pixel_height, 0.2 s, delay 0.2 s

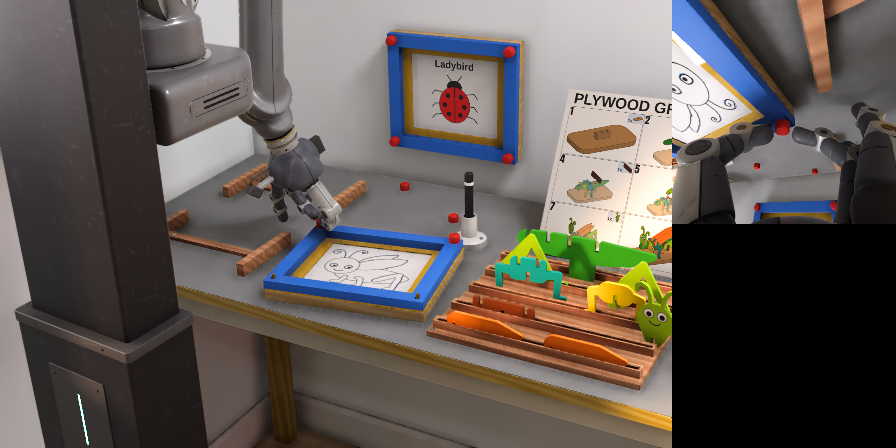R -72 774 1734, 30 93 19, -55 0 84, 22, tips 0 -25 157, 30 96 175, 0 20 159, -30 97 175. Base. Camera 826, -2 41 91, 100 6 0

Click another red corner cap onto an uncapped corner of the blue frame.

R329196085502496499505t500499501i500527483m500504501r500527482 B500500500
